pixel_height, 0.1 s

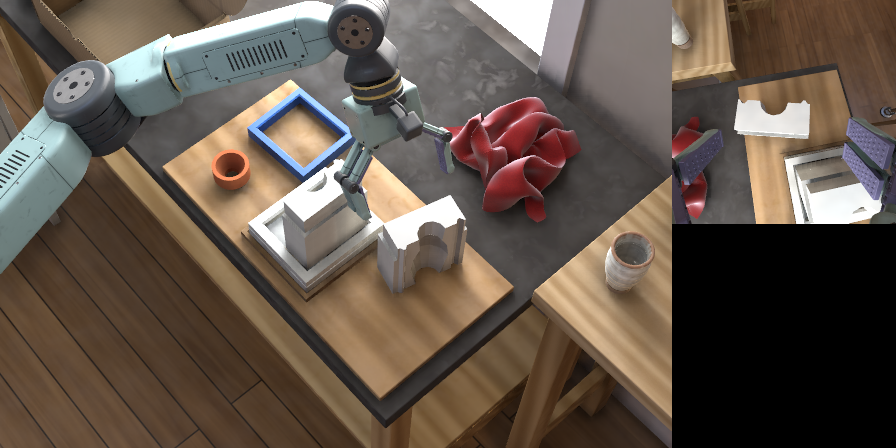R 60 1180 754, 23 87 -43, -87 -1 -49, 120. Camera 1365, -2 86 51, 100 3 0

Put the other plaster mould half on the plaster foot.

R418198171500506499500
